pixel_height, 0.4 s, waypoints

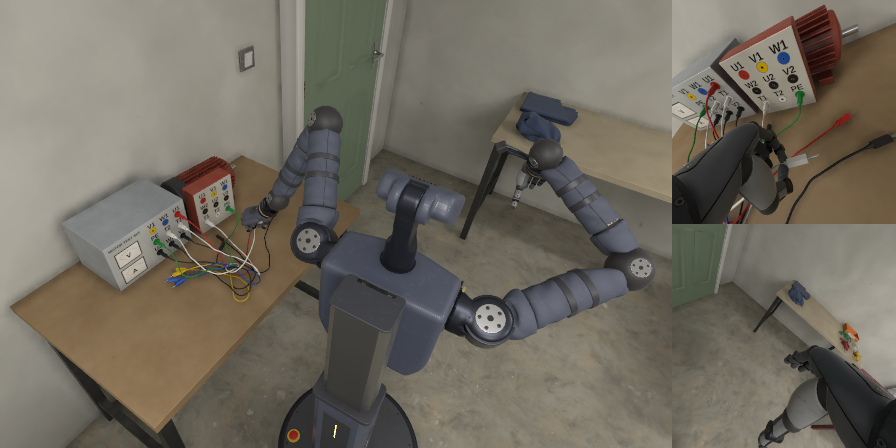R 569 711 930, 0 100 0, 49 0 87, 96, tips 15 -12 123, 21 106 124, 4 106 125, -13 107 122, -28 104 102. L -215 1045 1085, 6 99 15, 98 -3 -20, 0, tips 16 -38 105, 20 -53 108, 6 -45 63, -10 -43 56, -22 -41 51. Base. Camera 1107, 4 68 73, 100 -7 0

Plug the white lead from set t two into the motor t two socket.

R517193397t500500500 L249225062498447501501t503491496i501509494m500500500r500501500l501501500 B500500500
